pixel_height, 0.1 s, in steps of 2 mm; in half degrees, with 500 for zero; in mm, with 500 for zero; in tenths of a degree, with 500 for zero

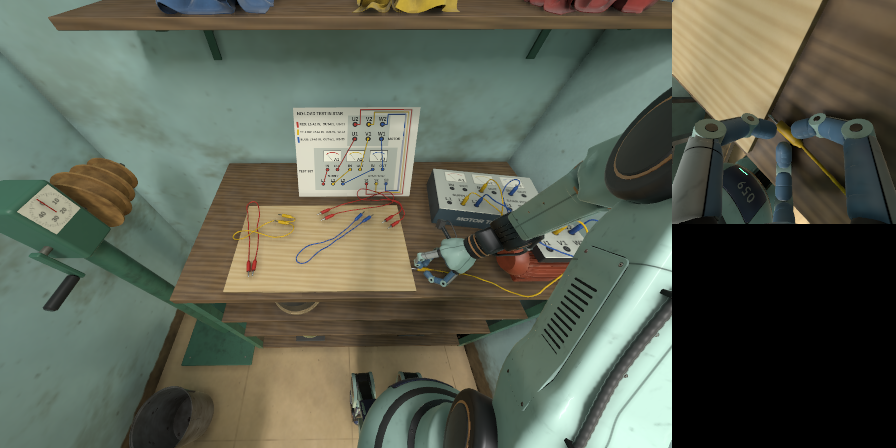R 255 610 296, -56 83 4, 83 56 -5, 19, tips 0 -17 132, 15 9 133, -15 9 133. Base. Camera 1521, 0 80 60, 100 0 0

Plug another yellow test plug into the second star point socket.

R420268453500500500501i500500500m500500500 B500500500
